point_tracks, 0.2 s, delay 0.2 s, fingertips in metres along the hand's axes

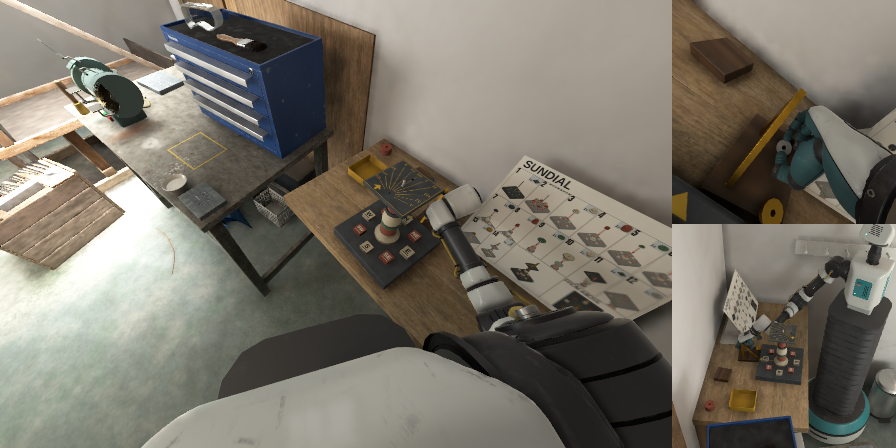R 382 -26 812, -5 53 85, 70 -58 40, 8, tips 18 30 107, 18 61 107, 6 44 68, -10 40 61, -21 40 55. Base. Camera 679, 0 -57 -82
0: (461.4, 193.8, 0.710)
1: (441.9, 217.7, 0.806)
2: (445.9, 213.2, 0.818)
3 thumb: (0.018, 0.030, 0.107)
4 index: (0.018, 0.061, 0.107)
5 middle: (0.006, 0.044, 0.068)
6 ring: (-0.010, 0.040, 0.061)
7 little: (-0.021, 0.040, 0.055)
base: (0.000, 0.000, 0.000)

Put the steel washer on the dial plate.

0: (462.9, 191.1, 0.704)
1: (443.6, 214.9, 0.802)
2: (446.5, 211.7, 0.810)
3 thumb: (0.018, 0.032, 0.105)
4 index: (0.019, 0.057, 0.106)
5 middle: (0.006, 0.044, 0.065)
6 ring: (-0.010, 0.041, 0.058)
7 little: (-0.021, 0.040, 0.053)
